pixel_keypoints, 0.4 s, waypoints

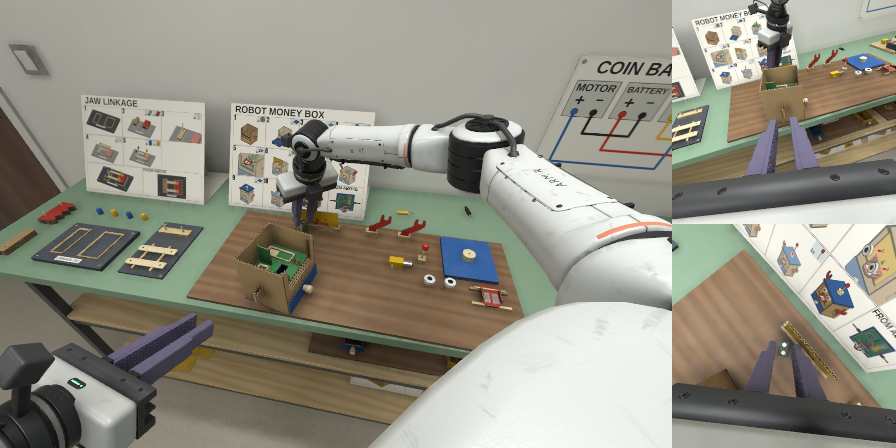R -85 -15 775, -15 55 82, 87 -31 37, 26. L -204 151 434, 34 -17 92, 92 25 -29, 20. Base. Head -39 40. Camera 555, 0 -77 -64

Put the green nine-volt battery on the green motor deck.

R470452515459500513475492513 L275734500371660500350646500 B500500500
